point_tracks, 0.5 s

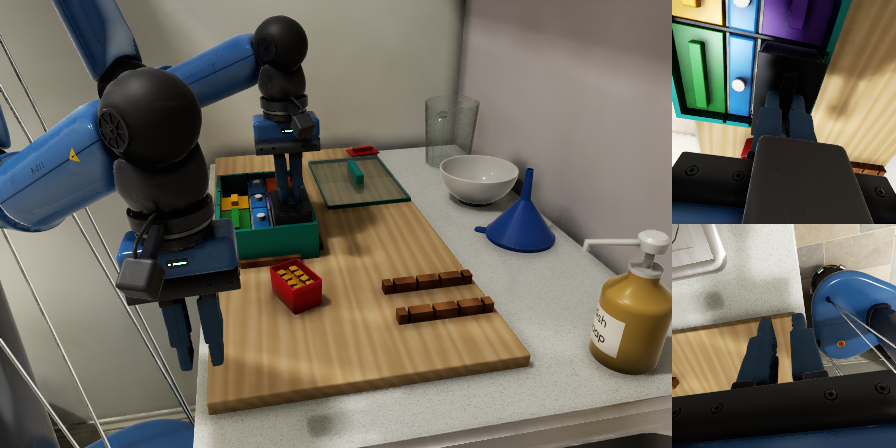R -128 119 509, 6 90 43, -98 14 -14, 17. L -72 -48 839, 2 89 45, 98 -10 16, 11. Base. Camera 445, -2 -89 -45
0: (176.1, 235.9, 0.458)
1: (220.1, 345.2, 0.511)
2: (180.0, 351.8, 0.506)
10: (284.2, 116.9, 0.786)
11: (298.5, 191.2, 0.842)
12: (279.1, 193.0, 0.837)
base: (0.000, 0.000, 0.000)

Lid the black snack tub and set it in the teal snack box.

0: (175.1, 235.4, 0.458)
1: (219.3, 344.7, 0.511)
2: (179.2, 351.4, 0.506)
10: (284.6, 136.1, 0.799)
11: (295.6, 208.3, 0.854)
12: (282.8, 209.5, 0.851)
